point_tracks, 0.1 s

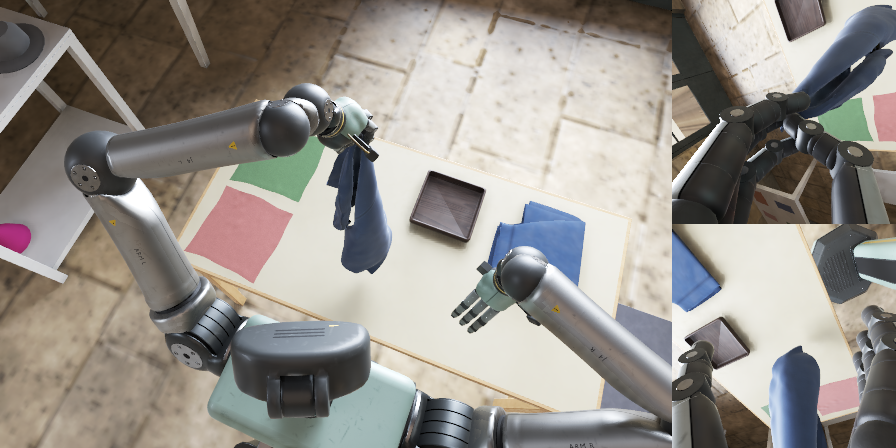R 331 162 968, 3 37 93, -73 64 -23, 126, tips 0 -75 145, 23 74 147, 0 74 147, -23 74 147. L 48 -180 869, 39 -5 92, -67 68 32, 0, tips 0 9 142, 23 12 141, 0 -6 148, -23 12 141. Base. Camera 1443, -3 -38 -93
0: (502.7, 283.7, 0.856)
1: (506.5, 274.6, 0.985)
2: (463.3, 319.9, 0.951)
3: (0.000, -0.075, 0.145)
4: (0.023, 0.074, 0.147)
5: (0.000, 0.074, 0.147)
6: (-0.023, 0.074, 0.147)
10: (335.6, 121.8, 0.758)
11: (355.7, 135.4, 0.872)
12: (362.6, 127.9, 0.865)
13: (0.000, 0.009, 0.142)
14: (0.023, 0.012, 0.141)
15: (0.000, -0.006, 0.148)
16: (-0.023, 0.012, 0.141)
base: (0.000, 0.000, 0.000)

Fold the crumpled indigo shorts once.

0: (502.7, 283.8, 0.856)
1: (506.6, 274.6, 0.984)
2: (463.3, 319.9, 0.951)
10: (335.5, 121.6, 0.757)
11: (355.6, 135.3, 0.871)
12: (362.6, 127.8, 0.865)
13: (0.000, -0.006, 0.134)
15: (0.000, 0.013, 0.139)
16: (-0.023, 0.011, 0.141)
